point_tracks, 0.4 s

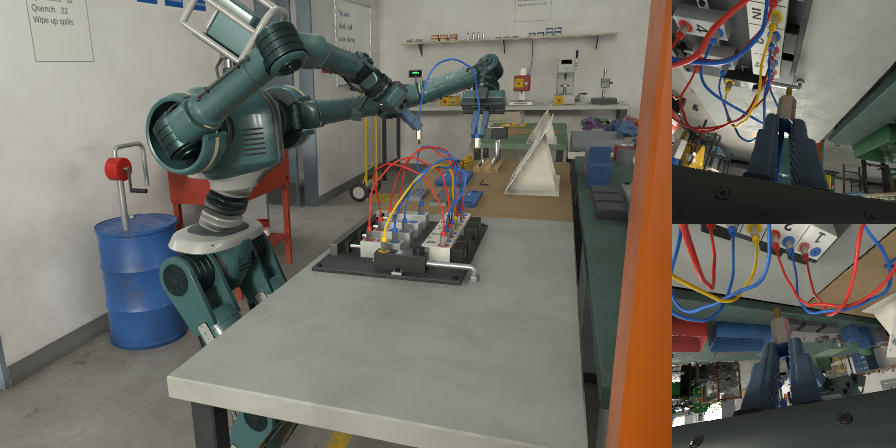R 202 -252 1453, 71 58 39, -32 -23 92, 11. L 375 -241 1515, -24 91 -34, 90 8 -43, 11. Base. Camera 469, -3 -97 -26
0: (382.4, 91.8, 1.406)
1: (417.3, 124.1, 1.439)
2: (411.9, 123.2, 1.468)
10: (484.0, 94.0, 1.556)
11: (482.9, 131.8, 1.509)
12: (471.0, 131.7, 1.522)
base: (0.000, 0.000, 0.000)

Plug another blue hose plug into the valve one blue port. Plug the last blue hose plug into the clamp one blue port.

0: (382.1, 91.6, 1.406)
1: (416.1, 123.7, 1.443)
2: (412.6, 123.2, 1.462)
10: (483.7, 93.8, 1.556)
11: (480.5, 131.6, 1.511)
12: (472.8, 131.5, 1.519)
base: (-0.017, 0.034, 0.069)
